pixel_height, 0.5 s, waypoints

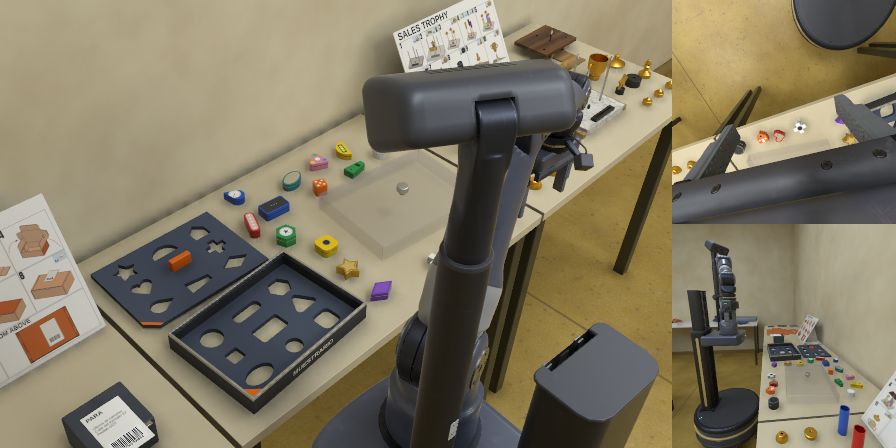R 396 898 1135, 0 100 0, -76 0 -65, 110. Base. Camera 1232, 2 65 76, 100 -2 0

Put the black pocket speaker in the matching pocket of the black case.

R538196333500500500500 B566357511
